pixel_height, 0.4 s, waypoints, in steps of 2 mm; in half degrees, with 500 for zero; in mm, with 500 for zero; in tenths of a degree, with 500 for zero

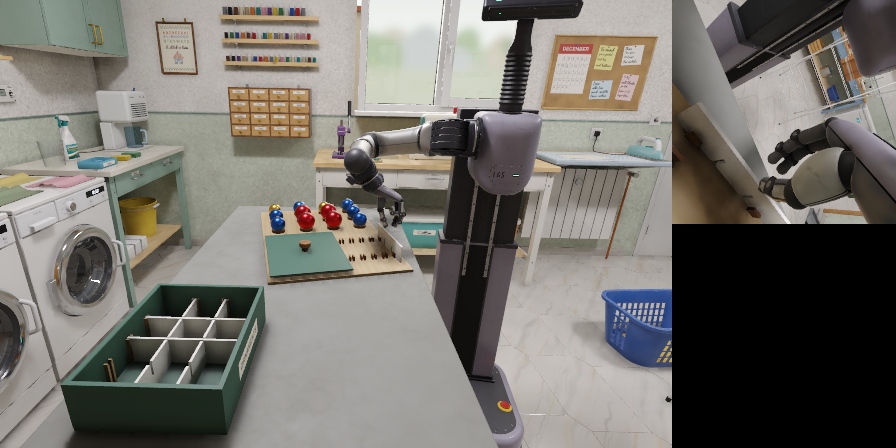R 160 349 985, 5 98 -20, 98 -1 21, 13, tips 13 26 105, 20 52 105, 5 52 105, -9 34 55. Base. Camera 1315, 1 34 94, 100 -2 0

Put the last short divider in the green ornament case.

R388234466500500500489t500506499i500496500m500496500r500500500 B500500500
